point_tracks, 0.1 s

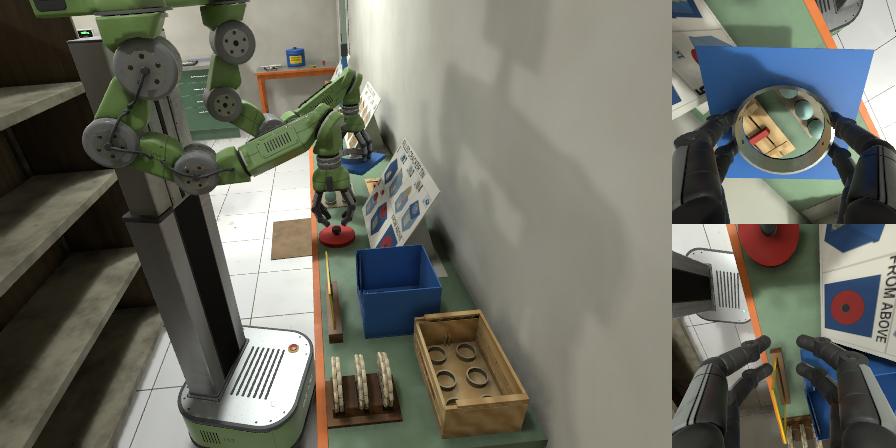R -1 -16 1047, 10 86 51, 99 -6 -10, 28, tips 18 -22 147, 18 22 146, -18 22 146, -18 -22 146. L 59 -250 1431, 6 86 51, -84 -23 49, 96, tips 19 55 147, 18 -57 148, -18 -57 148, -18 55 148. Base. Camera 699, -6 -86 -51
0: (329.9, 175.4, 0.986)
1: (325.8, 217.6, 1.049)
2: (343.7, 216.5, 1.044)
3: (0.018, -0.022, 0.147)
4: (0.018, 0.022, 0.146)
5: (-0.018, 0.022, 0.146)
6: (-0.018, -0.022, 0.146)
10: (350.0, 120.6, 1.371)
11: (337.8, 151.3, 1.460)
12: (365.5, 156.0, 1.403)
13: (0.019, 0.055, 0.147)
14: (0.018, -0.057, 0.148)
15: (-0.018, -0.057, 0.148)
16: (-0.018, 0.055, 0.148)
base: (0.000, 0.000, 0.000)

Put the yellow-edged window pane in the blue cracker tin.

0: (330.0, 175.2, 0.987)
1: (325.9, 217.4, 1.050)
2: (343.9, 216.4, 1.045)
4: (0.018, 0.022, 0.147)
5: (-0.018, 0.022, 0.147)
6: (-0.018, -0.022, 0.147)
10: (350.1, 120.6, 1.371)
11: (339.6, 151.5, 1.457)
12: (363.7, 155.6, 1.407)
13: (0.018, 0.023, 0.144)
14: (0.019, -0.009, 0.142)
15: (-0.018, -0.010, 0.142)
16: (-0.017, 0.011, 0.143)
base: (0.000, -0.003, 0.002)
